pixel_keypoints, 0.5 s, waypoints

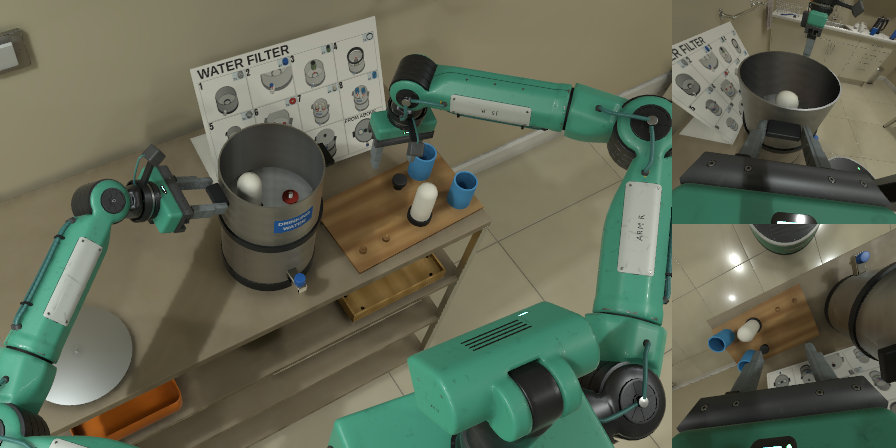R 108 -125 1434, -10 53 84, -95 19 -24, 62. L -216 -49 1321, 72 -8 69, 50 75 -43, 50. Base. Camera 1374, 10 -54 -84

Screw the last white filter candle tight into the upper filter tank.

R607378583608419581580447573 L317463500384475502369438499 B500500500
